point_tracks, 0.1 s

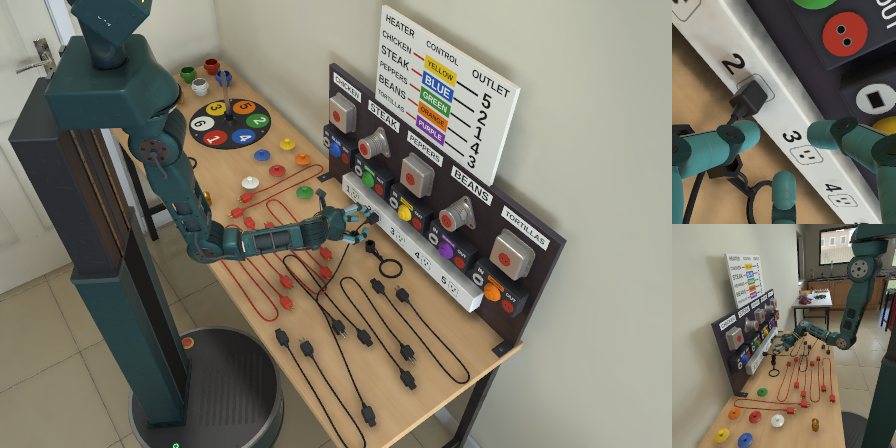R 73 -9 1620, 78 -7 63, 63 20 -75, 39, tips 0 -28 152, 24 14 152, -24 14 152. Base. Camera 1308, 1 -68 -73
0: (327.8, 222.9, 1.544)
1: (353.9, 217.9, 1.642)
2: (367.5, 222.0, 1.597)
3: (0.000, -0.028, 0.152)
4: (0.024, 0.014, 0.152)
5: (-0.024, 0.014, 0.152)
base: (0.000, 0.000, 0.000)

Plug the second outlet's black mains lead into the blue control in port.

0: (329.8, 231.2, 1.515)
1: (359.5, 230.4, 1.606)
2: (371.4, 237.1, 1.559)
